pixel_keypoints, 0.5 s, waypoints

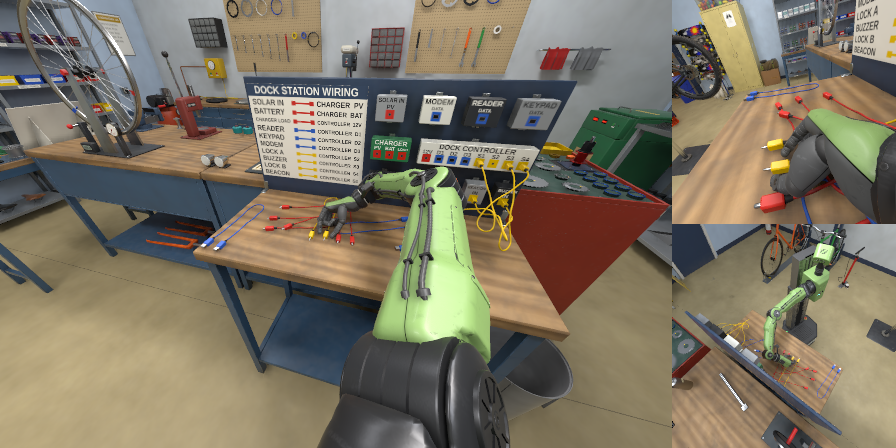R -30 27 718, -36 93 -9, -86 -29 41, 17, tips 15 25 124, 15 70 126, 6 44 74, -10 40 66. Base. Head -60 36. Camera 454, 0 -81 -58

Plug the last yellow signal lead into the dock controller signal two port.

R503460502494513505486509500t501507499i501491498m500500500r500500499 B500500500
